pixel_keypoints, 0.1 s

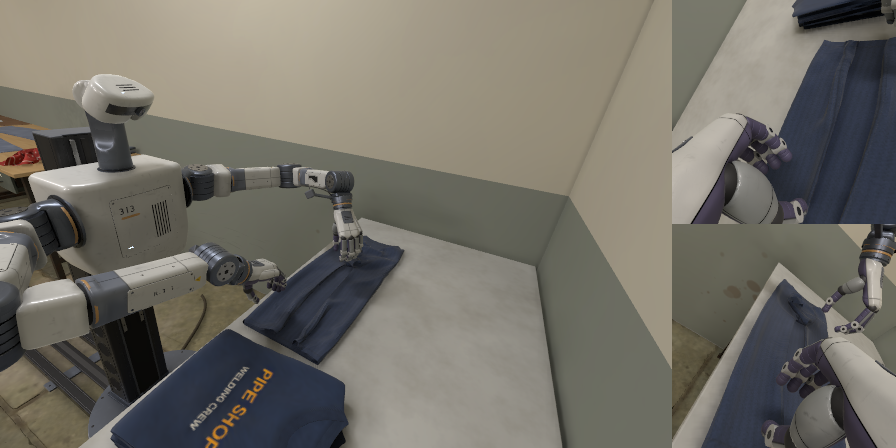R -191 180 800, 4 81 59, 54 -51 67, 39, tips 15 20 124, 21 74 125, 4 75 125, -13 75 122, -28 77 110. L 12 90 954, -13 85 51, -38 -52 77, 40, tips 15 -19 125, 21 -74 125, 4 -74 125, -13 -75 122, -28 -77 109. Base. Camera 615, 8 -90 -42

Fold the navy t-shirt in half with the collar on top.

R419552509420613507433594502t499500500i500500501m500500501r500501500l500501500 L506507459499550458503566461t500499499i500500500m500500500r500499500l500500500 B500500500
